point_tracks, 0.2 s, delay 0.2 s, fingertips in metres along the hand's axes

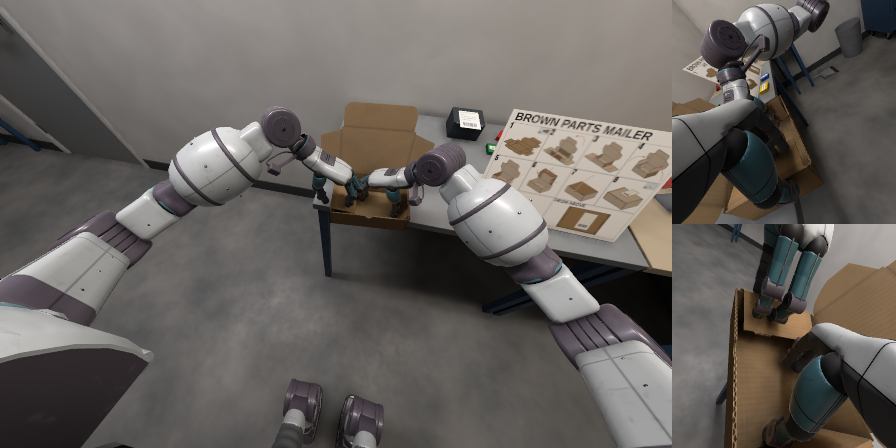R 136 -66 731, 0 53 85, -78 -53 33, 92, tips 21 1 153, 30 112 155, 5 114 154. L 3 -73 664, 7 55 83, -99 -7 13, 47, tips 22 -24 153, 30 -91 155, 6 -91 154. Base. Camera 1380, 0 -54 -84
0: (383.5, 177.0, 0.630)
1: (391.5, 211.6, 0.713)
2: (362.7, 194.5, 0.750)
3 thumb: (0.021, 0.001, 0.153)
4 index: (0.030, 0.112, 0.155)
5 middle: (0.005, 0.114, 0.154)
10: (332.4, 168.0, 0.564)
11: (324.8, 197.9, 0.668)
12: (347.1, 199.1, 0.659)
13 thumb: (0.022, -0.024, 0.153)
14 index: (0.030, -0.091, 0.155)
15 middle: (0.006, -0.091, 0.154)
base: (0.000, 0.000, 0.000)

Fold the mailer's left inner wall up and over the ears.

0: (383.1, 180.9, 0.643)
1: (390.8, 214.5, 0.726)
2: (363.0, 198.1, 0.762)
3 thumb: (0.021, 0.003, 0.153)
4 index: (0.031, 0.112, 0.155)
5 middle: (0.005, 0.112, 0.155)
10: (337.7, 174.7, 0.590)
11: (327.5, 202.2, 0.694)
12: (349.3, 204.1, 0.687)
14 index: (0.030, -0.092, 0.155)
15 middle: (0.006, -0.093, 0.155)
